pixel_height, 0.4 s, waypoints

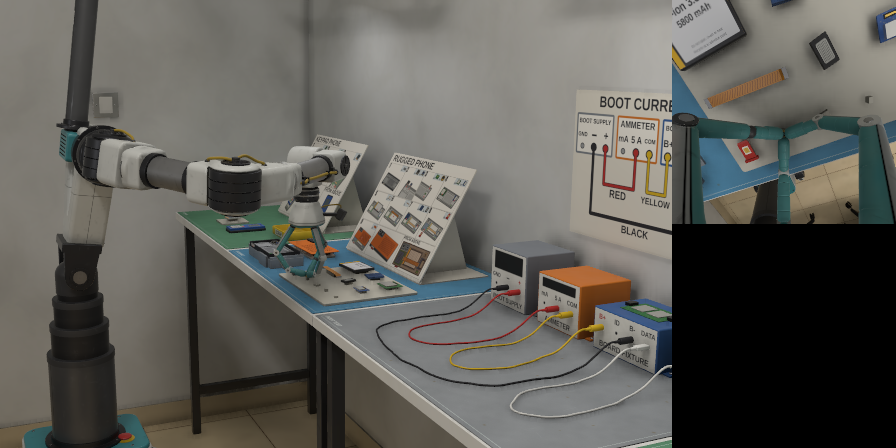R -69 524 1950, 0 100 0, -49 0 -87, 4, tips 0 -8 167, 7 4 167, -7 4 167. Base. Camera 518, 0 19 98, 100 0 0

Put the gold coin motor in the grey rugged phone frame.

R307275015499500500496t500503498i495497497m505498497 B500500500
